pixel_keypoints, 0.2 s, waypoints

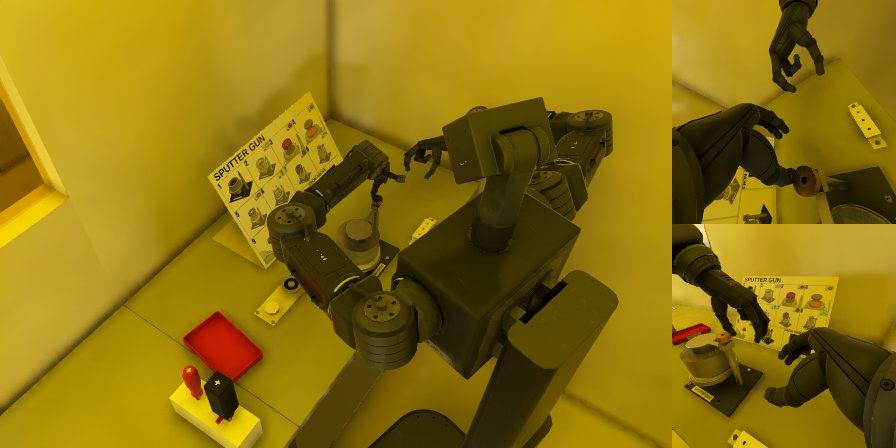R 218 -140 1555, -39 91 16, -88 -42 23, 42, tips 13 12 104, 20 67 105, 5 67 105, -8 34 56, -18 33 50. L 112 -94 1512, 0 67 74, -28 71 -64, 46, tips 3 -12 103, 20 -71 105, 6 -71 105, -9 -34 55, -18 -33 50. Base. Camera 1249, 0 -66 -75

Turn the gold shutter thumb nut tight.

R599357500593428499569412500t500500500i500500500m500499500r500500501l500500500 L551395495545460497550437494t513498501i500500500m500500500r500500500l500500499 B500500500
